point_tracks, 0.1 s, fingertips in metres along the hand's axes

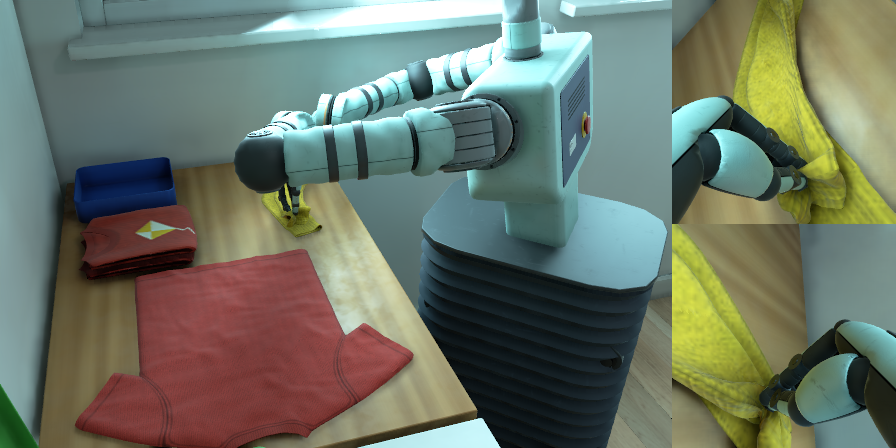R -85 -137 1584, 10 65 76, -92 -23 32, 0, tips 10 36 103, 17 34 102, 2 42 107. L -90 -32 1420, 15 95 28, 46 18 -87, 0, tips 12 -33 105, 18 -41 105, 3 -41 105. Base. Camera 1536, 0 -85 -53
0: (292.1, 127.4, 1.493)
1: (303.2, 166.4, 1.581)
2: (295.7, 164.6, 1.587)
3 thumb: (0.010, 0.036, 0.103)
4 index: (0.017, 0.034, 0.102)
5 middle: (0.002, 0.042, 0.107)
10: (283.4, 152.9, 1.387)
11: (294.9, 208.6, 1.412)
12: (291.1, 207.1, 1.429)
13 thumb: (0.012, -0.033, 0.105)
14 index: (0.018, -0.041, 0.105)
15 middle: (0.003, -0.041, 0.105)
base: (0.000, 0.000, 0.000)

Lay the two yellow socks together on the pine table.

0: (291.5, 129.6, 1.493)
1: (302.5, 168.5, 1.580)
2: (295.0, 166.8, 1.586)
3 thumb: (0.018, 0.071, 0.081)
4 index: (0.013, 0.014, 0.088)
5 middle: (0.005, 0.025, 0.096)
10: (283.5, 154.1, 1.391)
11: (294.8, 209.7, 1.415)
12: (291.1, 208.2, 1.433)
13 thumb: (0.019, -0.073, 0.079)
14 index: (0.013, -0.014, 0.088)
15 middle: (0.005, -0.029, 0.097)
base: (0.000, 0.000, -0.001)
